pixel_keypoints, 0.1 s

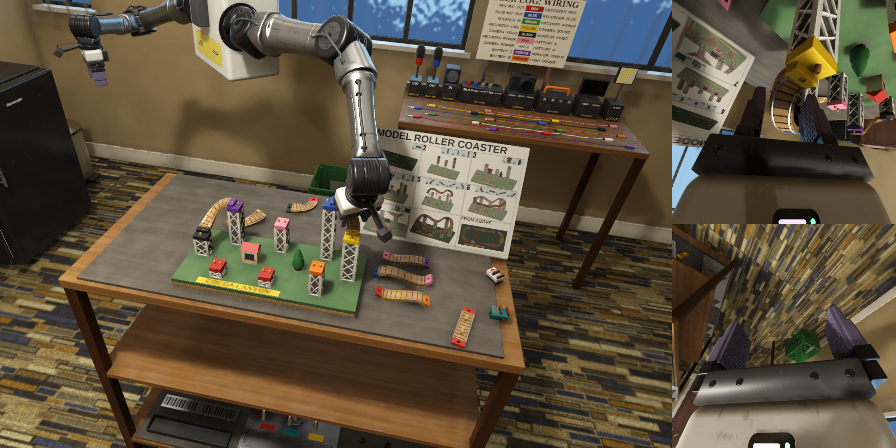R -849 -521 1619, -6 81 58, -55 -51 66, 94. L 38 -20 1050, -15 42 89, -94 23 -27, 43. Base. Camera 782, 6 -81 -58

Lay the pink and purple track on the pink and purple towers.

R254229500 L531428481506476480535464484 B500500500
